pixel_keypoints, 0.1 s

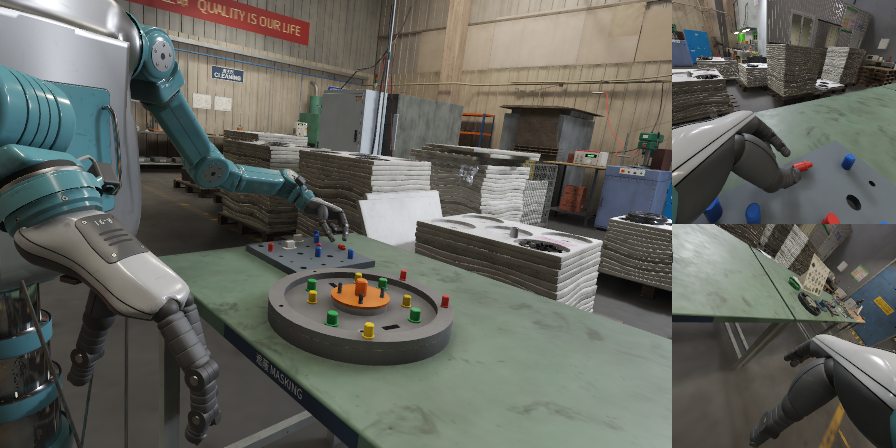R -148 126 323, -9 97 21, 94 15 -31, 96, tips 15 -12 123, 21 106 124, 4 106 125. L 6 37 1213, 27 85 -45, -88 3 -48, 11, tips 15 -28 124, 15 -65 126, 7 -43 74. Base. Camera 342, 9 -97 -21

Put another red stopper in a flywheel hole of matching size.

R303519500 L490467500495519498507519501t500501500i500500500m500500500 B500500500
